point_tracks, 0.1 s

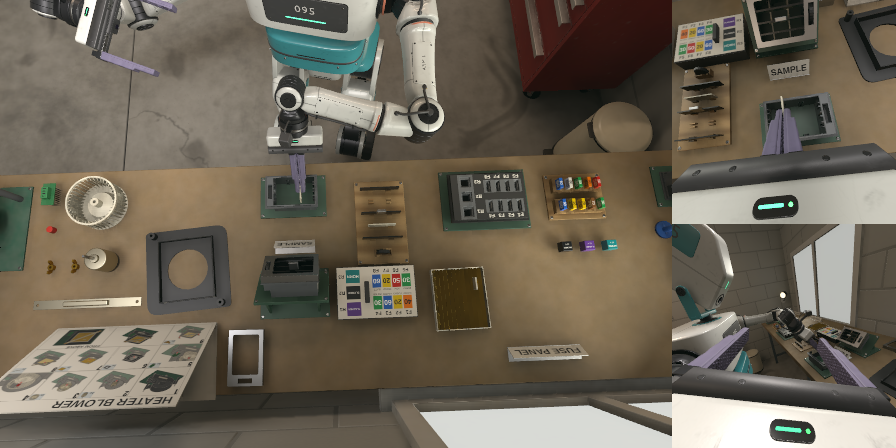R -377 -396 860, 94 34 -1, -33 93 14, 128. L -94 -99 1050, 2 72 70, -100 3 0, 2. Base. Camera 1095, 0 -21 -98
0: (107.0, 20.2, 0.861)
1: (168.9, 4.2, 0.850)
2: (150.0, 72.7, 0.870)
10: (295.2, 146.4, 0.967)
11: (295.2, 185.5, 1.050)
12: (303.4, 185.2, 1.050)
base: (0.000, 0.000, 0.000)

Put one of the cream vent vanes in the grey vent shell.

0: (107.1, 20.2, 0.861)
1: (169.0, 4.2, 0.850)
2: (150.1, 72.8, 0.871)
10: (295.2, 147.1, 0.968)
11: (295.6, 186.1, 1.052)
12: (303.2, 185.8, 1.052)
